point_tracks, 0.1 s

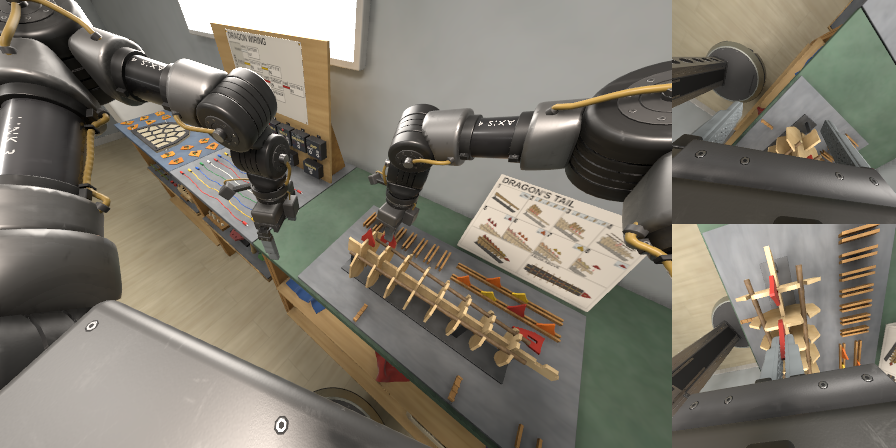R 144 29 595, 0 67 74, 65 -56 51, 5. L -124 24 528, 0 68 74, 19 -72 66, 110. Base. Camera 728, 0 -68 -74
0: (398.8, 200.0, 0.507)
1: (386.8, 236.7, 0.589)
2: (391.8, 231.1, 0.602)
10: (271.9, 193.7, 0.440)
11: (291.3, 213.9, 0.571)
12: (272.1, 255.7, 0.485)
base: (0.000, 0.000, 0.000)

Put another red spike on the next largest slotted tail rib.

0: (396.5, 206.6, 0.522)
1: (385.7, 240.8, 0.605)
2: (389.6, 236.3, 0.616)
10: (271.7, 193.7, 0.440)
11: (291.2, 213.9, 0.571)
12: (272.0, 255.7, 0.485)
